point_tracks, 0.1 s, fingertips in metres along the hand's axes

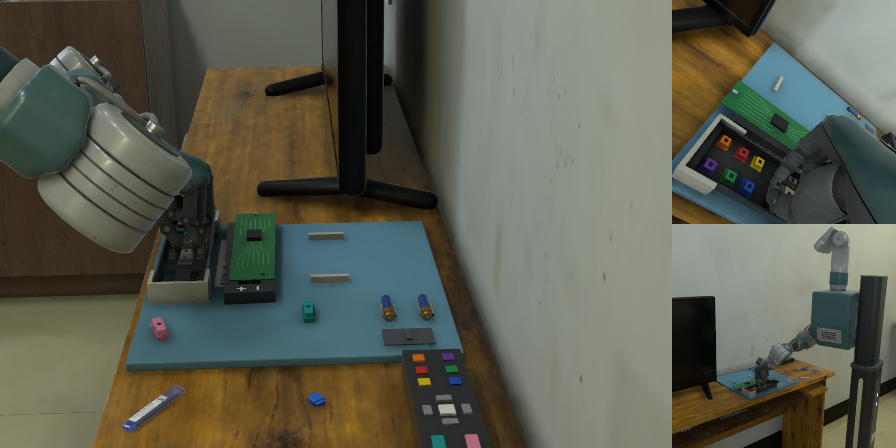R -178 16 1186, 7 92 39, 100 -7 0, 2, tips 16 34 124, 16 58 125, 6 44 68, -9 41 60, -21 40 55. Base. Camera 516, -1 -92 -39
0: (173.3, 141.0, 1.139)
1: (177.2, 236.8, 1.186)
2: (195.4, 235.5, 1.186)
3 thumb: (0.016, 0.034, 0.124)
4 index: (0.016, 0.058, 0.125)
5 middle: (0.006, 0.044, 0.068)
6 ring: (-0.009, 0.041, 0.060)
7 little: (-0.021, 0.040, 0.055)
base: (0.000, 0.000, 0.000)

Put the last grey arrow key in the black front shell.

0: (173.4, 140.9, 1.139)
1: (177.7, 236.6, 1.186)
2: (195.1, 235.4, 1.186)
3 thumb: (0.015, 0.034, 0.124)
5 middle: (0.006, 0.044, 0.067)
6 ring: (-0.010, 0.041, 0.060)
7 little: (-0.020, 0.040, 0.055)
